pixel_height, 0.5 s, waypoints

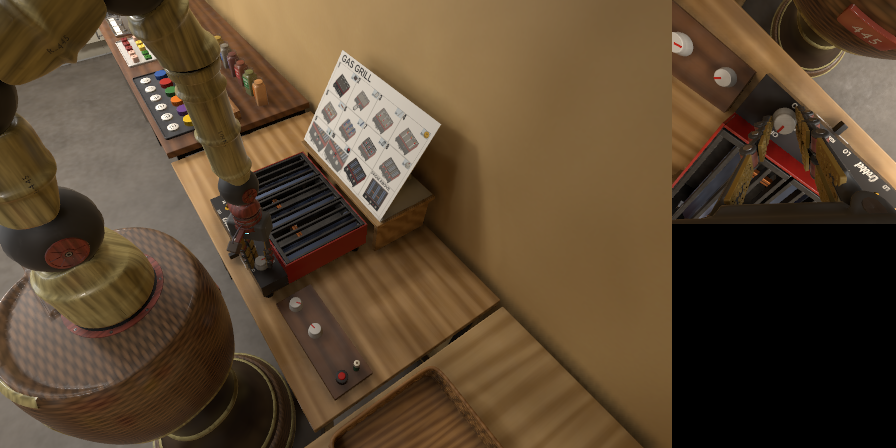R -201 834 547, 0 100 0, -98 0 22, 34. Base. Camera 946, 0 78 62, 100 0 0

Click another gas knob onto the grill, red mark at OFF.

R260258113501500500512 B500500500
